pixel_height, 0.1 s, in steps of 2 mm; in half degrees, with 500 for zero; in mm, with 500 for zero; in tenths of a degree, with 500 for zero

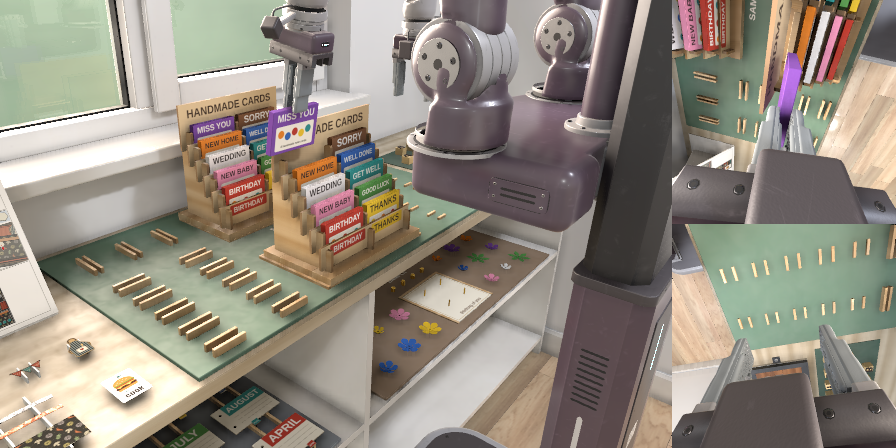R 175 268 1298, 0 100 0, -76 0 65, 70. L -65 217 962, -13 99 9, 75 16 -64, 11. Base. Camera 1289, 0 42 91, 100 -1 0

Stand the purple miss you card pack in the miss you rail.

R413092510 L310100534501500499489 B500500500
